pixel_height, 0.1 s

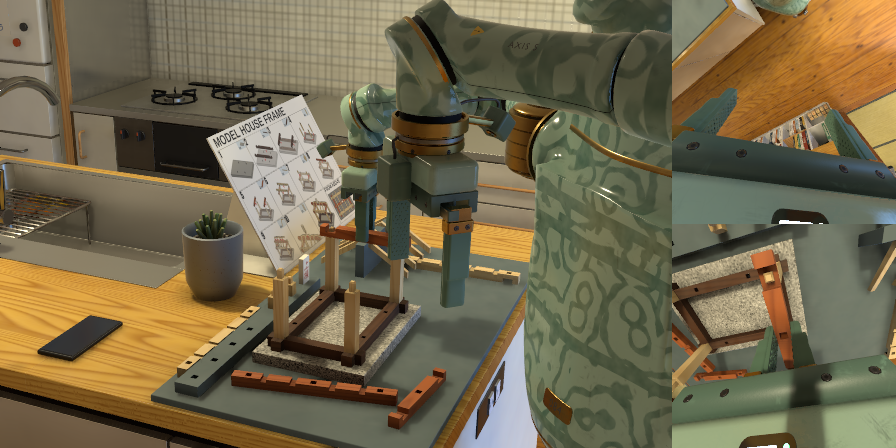R 54 565 1500, 0 100 0, 39 0 92, 18. L 87 353 837, 0 100 0, 35 0 -94, 110. Base. Camera 732, 0 34 94, 100 -1 0

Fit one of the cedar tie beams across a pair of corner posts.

R364231166500500500514 L423268379 B500500500
